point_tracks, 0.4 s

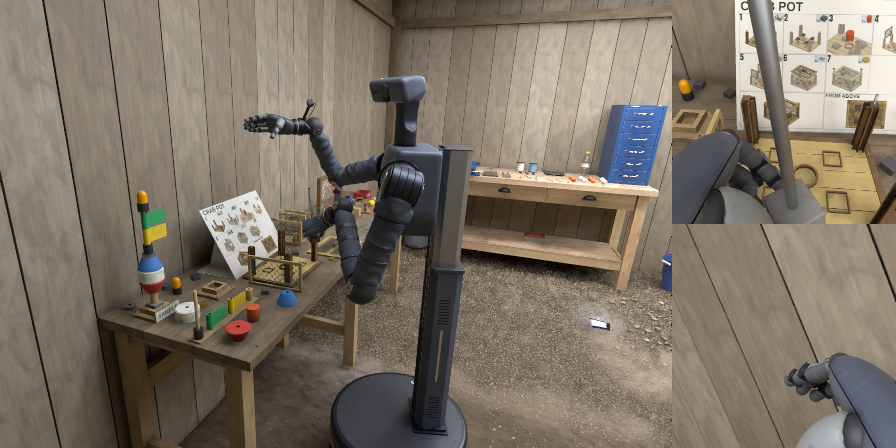R -271 -339 1410, -54 51 -67, -82 -51 27, 96, tips 15 -12 123, 21 106 124, 4 106 125, -13 107 122, -28 104 102. L -85 47 1527, -2 60 80, 100 2 0, 19, tips 23 -22 124, 14 -70 125, 6 -43 64, -10 -41 57, -21 -41 52. Base. Camera 1428, 2 -96 -29
0: (280.0, 116.7, 1.491)
1: (271.5, 135.2, 1.395)
2: (246.5, 120.7, 1.426)
3: (0.015, -0.012, 0.123)
4: (0.021, 0.106, 0.124)
5: (0.004, 0.106, 0.125)
6: (-0.013, 0.107, 0.122)
7: (-0.028, 0.104, 0.102)
10: (312.1, 215.9, 1.432)
11: (318.1, 235.3, 1.527)
12: (307.9, 235.1, 1.527)
13: (0.023, -0.022, 0.124)
14: (0.014, -0.070, 0.125)
15: (0.006, -0.043, 0.064)
16: (-0.010, -0.041, 0.057)
17: (-0.021, -0.041, 0.052)
base: (0.000, 0.000, 0.000)

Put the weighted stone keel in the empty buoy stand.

0: (279.8, 116.8, 1.490)
1: (271.3, 135.3, 1.394)
2: (246.3, 120.7, 1.425)
10: (291.5, 209.8, 1.391)
11: (291.9, 229.9, 1.487)
12: (285.3, 230.3, 1.481)
13: (0.019, -0.054, 0.113)
14: (0.019, -0.041, 0.114)
15: (0.006, -0.044, 0.063)
16: (-0.011, -0.042, 0.057)
17: (-0.022, -0.042, 0.051)
